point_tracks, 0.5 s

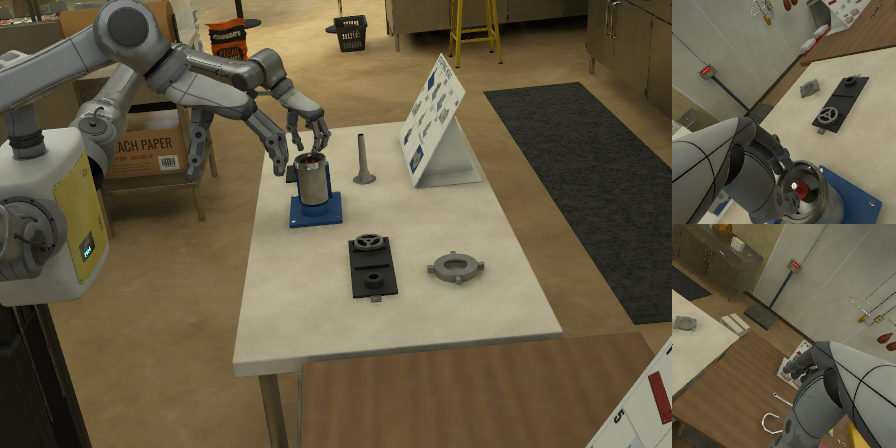R -141 -82 1091, 10 89 45, 100 -9 -3, 104, tips 9 -10 133, 25 112 135, 7 113 135, -11 113 131. L -71 -200 2005, 10 89 45, -91 -11 41, 30, tips 15 -27 134, 26 -70 135, 7 -75 135, -12 -46 62. Base. Camera 1794, -10 -89 -45
0: (220.8, 82.1, 1.037)
1: (191.1, 168.9, 1.094)
2: (278.3, 160.8, 1.089)
3: (0.009, -0.010, 0.133)
4: (0.025, 0.112, 0.135)
5: (0.007, 0.113, 0.135)
6: (-0.011, 0.113, 0.131)
10: (302.3, 101.2, 1.951)
11: (299.1, 145.1, 2.015)
12: (316.3, 146.3, 1.995)
13: (0.015, -0.027, 0.134)
14: (0.026, -0.070, 0.135)
15: (0.007, -0.075, 0.135)
16: (-0.012, -0.046, 0.062)
base: (0.000, 0.000, 0.000)

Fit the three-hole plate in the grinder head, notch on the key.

0: (220.1, 82.1, 1.037)
1: (190.4, 168.9, 1.093)
2: (277.6, 160.7, 1.089)
10: (301.1, 94.9, 1.943)
11: (297.9, 139.1, 2.007)
12: (315.1, 140.4, 1.987)
13: (0.015, -0.028, 0.134)
14: (0.026, -0.073, 0.135)
15: (0.007, -0.074, 0.136)
16: (-0.010, -0.044, 0.070)
